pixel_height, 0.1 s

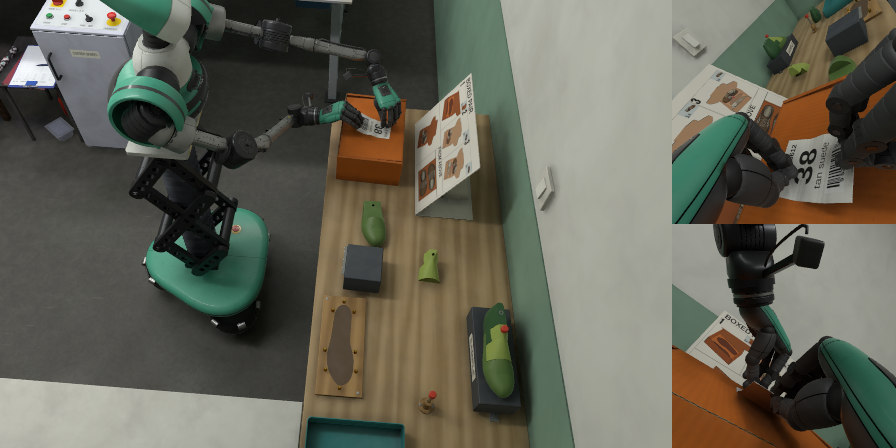R 135 1367 1381, 88 47 -10, 46 -89 -7, 0, tips 15 40 124, 22 50 125, 2 50 123, -12 46 120, -28 49 109. L 219 1384 1379, 12 96 -24, -38 27 89, 0, tips 12 -47 120, 20 -46 123, 6 -51 124, -13 -51 121, -27 -53 109. Base. Camera 1513, 3 82 57, 100 -4 0

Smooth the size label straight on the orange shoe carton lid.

R359119145500500500500t500521491i498482491m502492495r500500500l500500500 L382126118501500502501t508468480i499517490m499513494r500500500l500500500 B500500500
